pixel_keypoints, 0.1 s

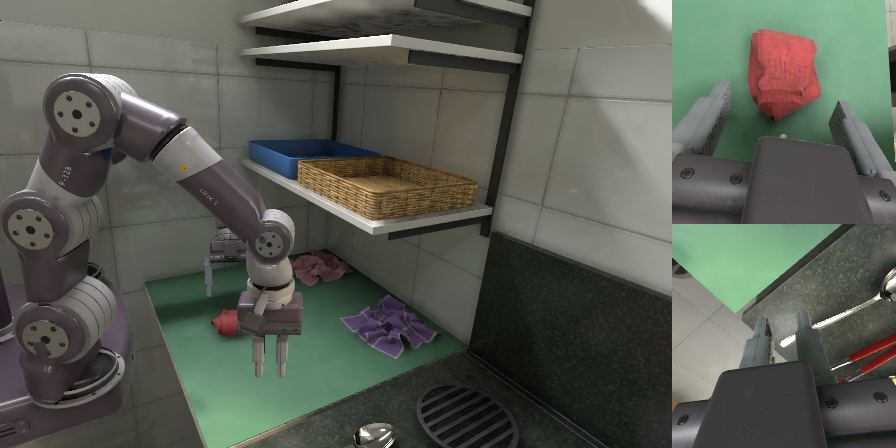R -106 228 648, -6 95 32, 100 3 8, 24. L -259 165 995, 9 98 -20, -96 3 -28, 94. Base. Camera 1415, 6 -94 -33

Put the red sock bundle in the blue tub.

R435611500 L394533493 B500500500
